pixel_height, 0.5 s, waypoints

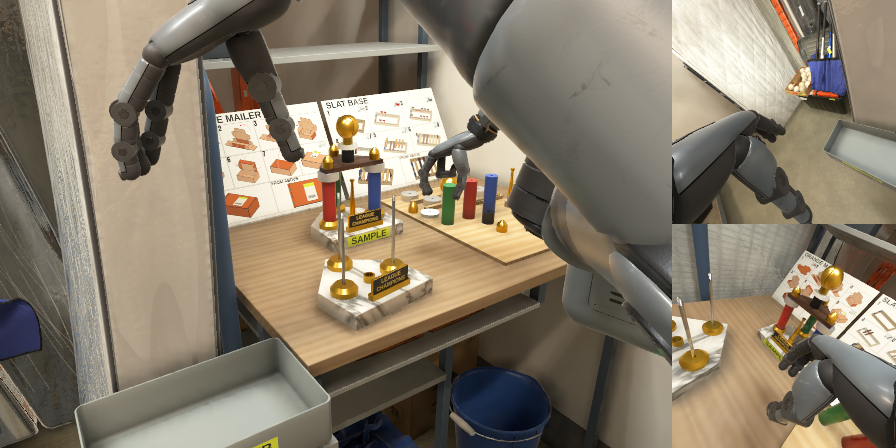R 219 361 1056, -11 97 -20, -82 3 58, 50, tips 17 17 124, 27 82 125, 6 84 125, -13 41 66. L -98 101 412, 1 100 1, 100 -1 6, 96, tips 17 13 122, 29 -106 123, 6 -107 125, -18 -107 121. Base. Camera 509, -1 38 93, 100 3 0

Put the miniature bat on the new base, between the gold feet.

R477174145510501494481t500506500i499490500m500488500r500500500 L217149408
